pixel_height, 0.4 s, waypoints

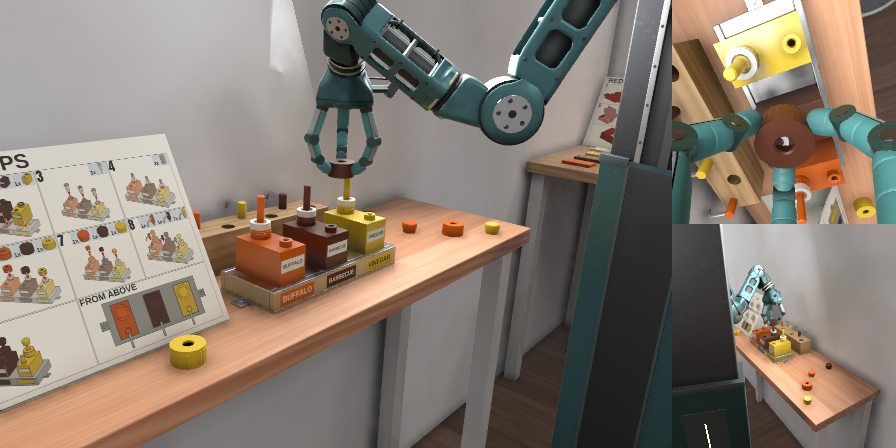R 18 209 998, 0 100 1, 0 1 -100, 38, tips 0 -27 152, 24 14 152, -24 14 152. Base. Camera 397, 1 30 95, 100 -4 0

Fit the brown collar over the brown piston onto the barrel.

R308167182499488499485t500509497i489494495m511494495 B500500500
